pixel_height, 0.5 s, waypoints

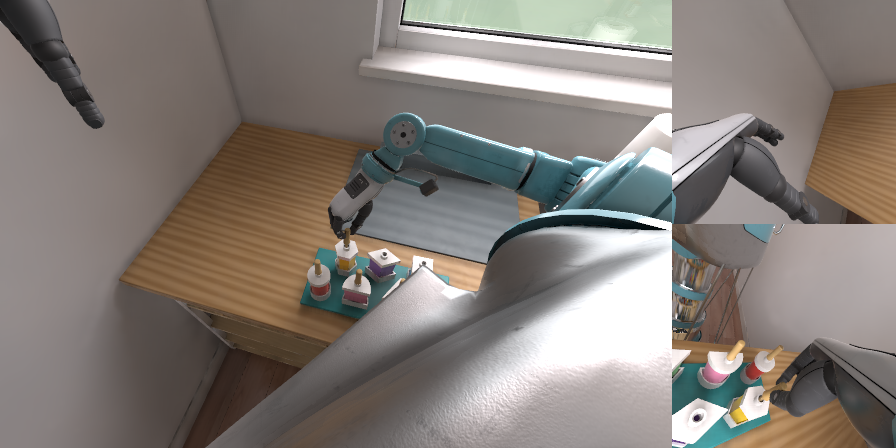R 23 497 341, -4 100 -3, -88 -5 -47, 0, tips 15 36 123, 16 58 125, 6 45 63. L -266 161 288, 0 100 0, 64 0 -77, 96, tips 15 12 123, 21 -106 124, 4 -106 125. Base. Head -40 54. Camera 660, 0 81 59, 100 0 0

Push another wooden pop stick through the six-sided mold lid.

R346236146500500500499t500501499i500500500m500500500 L075088499 B500500500 E501499
